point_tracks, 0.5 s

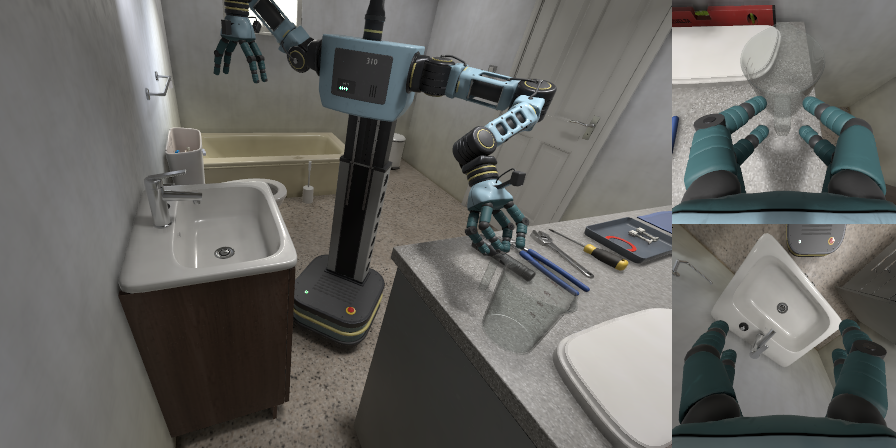R -265 -416 868, -11 84 54, 90 31 -30, 112, tips 19 -66 131, 19 66 131, -19 66 131, -19 -66 131. L 334 44 633, 15 96 -23, -95 8 -31, 36, tips 19 27 130, 19 -26 130, -19 -26 130, -19 26 130. Camera 695, 11 -84 -54
0: (236.6, 21.0, 0.804)
1: (220.3, 68.5, 0.888)
2: (259.1, 76.3, 0.848)
3: (0.019, -0.066, 0.131)
4: (0.019, 0.066, 0.131)
5: (-0.019, 0.066, 0.131)
6: (-0.019, -0.066, 0.131)
10: (485.2, 188.9, 0.661)
11: (489.8, 246.0, 0.624)
12: (511.8, 243.3, 0.641)
13: (0.019, 0.027, 0.130)
14: (0.019, -0.026, 0.130)
15: (-0.019, -0.026, 0.130)
16: (-0.019, 0.026, 0.130)

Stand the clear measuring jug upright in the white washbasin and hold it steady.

0: (236.4, 21.1, 0.804)
1: (220.2, 68.6, 0.888)
2: (258.9, 76.4, 0.848)
10: (482.0, 201.6, 0.672)
11: (485.7, 258.4, 0.635)
12: (508.7, 255.3, 0.653)
13: (0.019, 0.028, 0.131)
14: (0.019, -0.028, 0.131)
15: (-0.019, -0.028, 0.131)
16: (-0.019, 0.028, 0.131)
